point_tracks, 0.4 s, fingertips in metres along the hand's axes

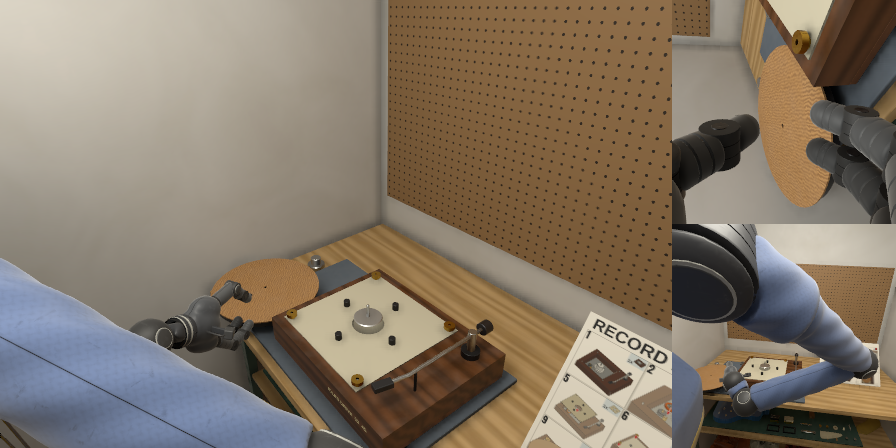R -209 195 1011, 42 -2 91, -15 98 9, 35, tips 0 -30 177, 15 28 178, -15 28 178. Base. Camera 796, -5 -88 -47
0: (205.2, 322.0, 0.902)
1: (243.3, 298.2, 1.008)
2: (240.0, 322.2, 1.013)
3 thumb: (0.000, -0.030, 0.177)
4 index: (0.015, 0.028, 0.178)
5 middle: (-0.015, 0.028, 0.178)
base: (0.000, 0.000, 0.000)

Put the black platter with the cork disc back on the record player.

0: (174.8, 333.9, 0.949)
1: (213.9, 302.0, 1.047)
2: (213.7, 324.0, 1.061)
3 thumb: (0.000, -0.030, 0.176)
